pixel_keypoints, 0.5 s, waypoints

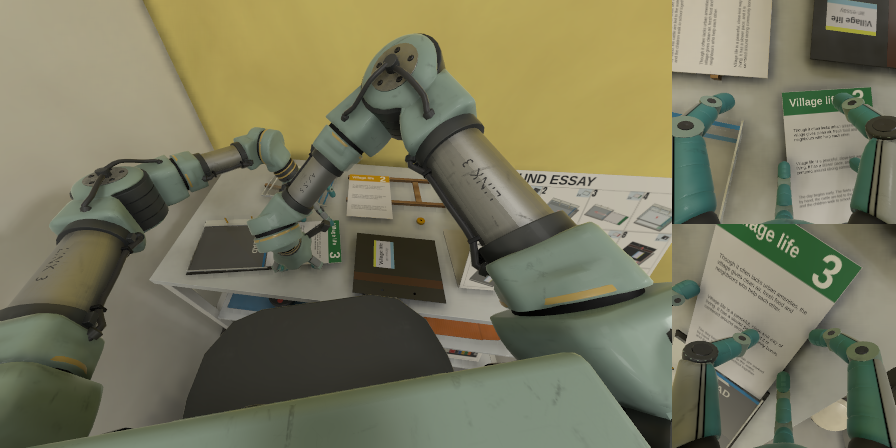R -95 92 607, 4 36 93, 7 93 -36, 64, tips 0 -40 147, 35 20 147, -34 19 146. L -45 -39 670, 50 60 63, 40 48 -78, 119, tips 0 68 147, 59 -34 146, -58 -34 147. Base. Head -8 51. Camera 1337, 0 -63 -78

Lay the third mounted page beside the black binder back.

R452528511463528506462568508t500500500i499498500m500498501 L458439514492498502475468514t500500500i501501500m496505499 B500500500
